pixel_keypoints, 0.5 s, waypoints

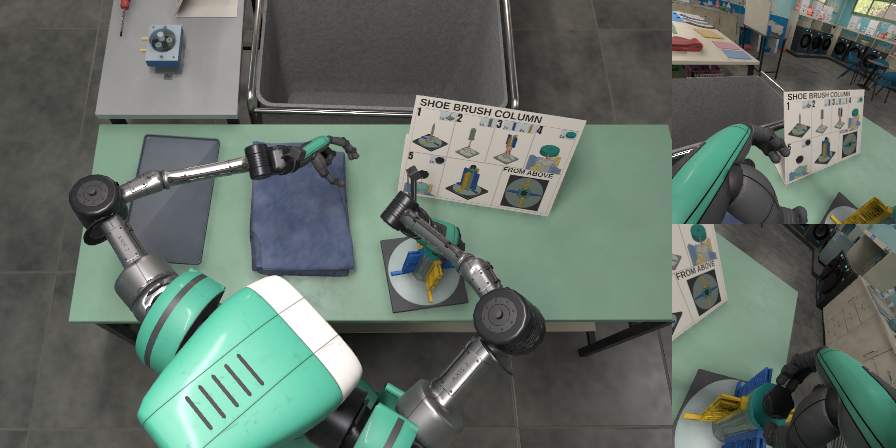R 232 46 1377, 0 36 93, 99 16 -6, 44, tips 16 18 124, 24 77 125, 6 76 125, -10 41 61, -22 40 55. L 23 -128 1379, 72 49 50, -35 87 -34, 60, tips 15 -9 124, 24 -84 125, 6 -84 125, -10 -40 66, -22 -39 60. Base. Camera 1531, 1 -36 -93

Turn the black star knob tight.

R607503503590543495605518509t500499500i500500500m500500500r500500504l500500503 L471374500503440499516394501t500501500m500499500l500500500 B500500500
